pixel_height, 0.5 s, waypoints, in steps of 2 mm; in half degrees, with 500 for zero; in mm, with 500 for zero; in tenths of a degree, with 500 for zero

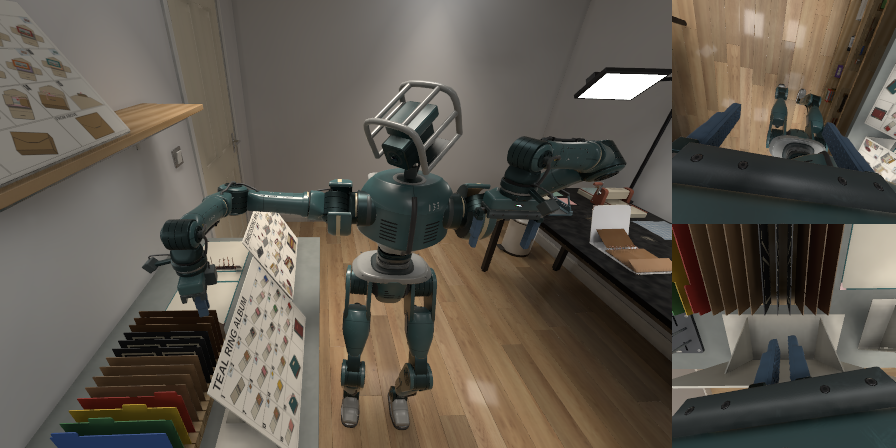R -305 537 525, 1 100 2, -27 -1 96, 13. L 388 379 591, 0 100 0, -100 0 3, 110. Base. Camera 1649, 1 50 87, 100 -2 0

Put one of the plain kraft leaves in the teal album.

R178317544500526501500 L498241635 B500500500
